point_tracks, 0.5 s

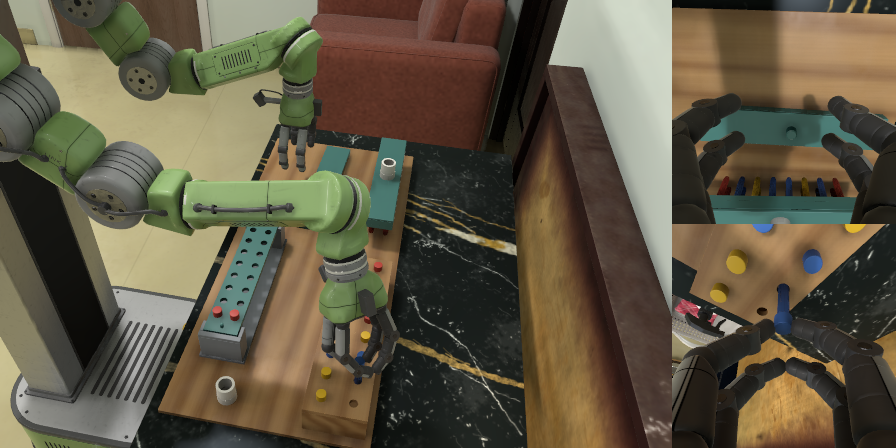R 43 204 878, 18 92 36, 87 -32 38, 11, tips 18 -14 147, 18 13 146, -18 8 144, -18 -6 143. L -81 -154 1288, -4 73 69, 18 -67 72, 71, tips 18 43 146, 18 -43 146, -18 -43 146, -18 43 146. Base. Camera 1597, 4 -73 -69
0: (350.4, 290.4, 0.836)
1: (355.3, 366.5, 0.873)
2: (373.3, 357.9, 0.884)
3: (0.018, -0.014, 0.147)
4: (0.018, 0.013, 0.146)
5: (-0.018, 0.008, 0.144)
6: (-0.018, -0.006, 0.143)
10: (296.9, 103.4, 1.205)
11: (301.9, 139.5, 1.320)
12: (292.4, 164.2, 1.255)
13: (0.018, 0.043, 0.146)
14: (0.018, -0.043, 0.146)
15: (-0.018, -0.043, 0.146)
16: (-0.018, 0.043, 0.146)
base: (0.000, 0.000, 0.000)

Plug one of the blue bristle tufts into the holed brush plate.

0: (300.9, 244.8, 0.847)
1: (310.8, 320.4, 0.887)
2: (322.6, 315.3, 0.894)
3: (0.018, -0.006, 0.144)
4: (0.018, 0.003, 0.142)
5: (-0.018, 0.006, 0.143)
6: (-0.018, -0.004, 0.143)
10: (296.7, 103.2, 1.205)
11: (301.8, 139.3, 1.320)
12: (292.2, 164.1, 1.255)
13: (0.018, 0.044, 0.146)
15: (-0.018, -0.044, 0.146)
16: (-0.018, 0.044, 0.146)
